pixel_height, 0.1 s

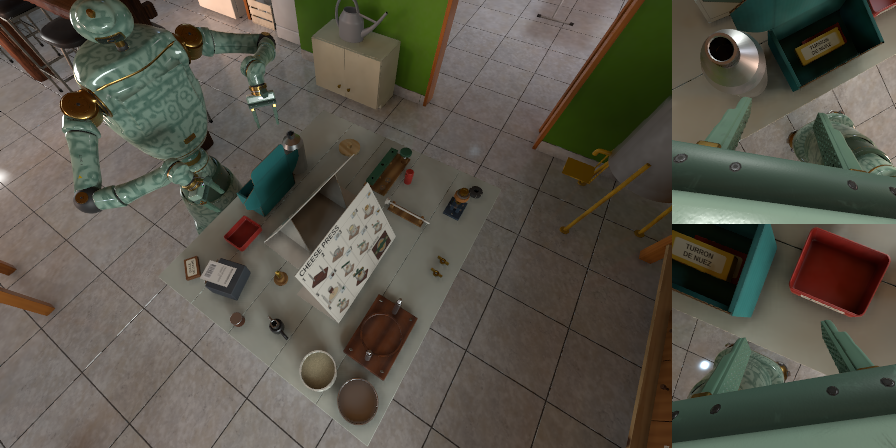R -513 1024 707, 40 92 2, 1 1 -100, 79. L -322 916 1019, 11 90 -41, -97 0 -26, 69. Base. Camera 1156, -3 87 50, 100 4 0

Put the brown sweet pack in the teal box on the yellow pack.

R211204133499519500500 L267122240500500500500
